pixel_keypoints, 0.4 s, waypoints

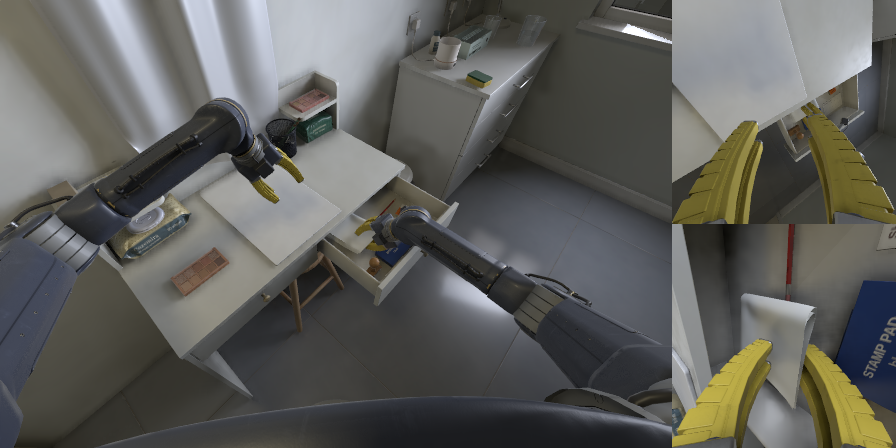R 97 42 984, -45 16 88, 58 80 15, 32. L -131 -98 764, 36 38 86, 77 -64 -4, 61. Camera 844, 0 -61 -79

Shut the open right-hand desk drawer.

R588503334553498349560515353 L422403500459428500438456500
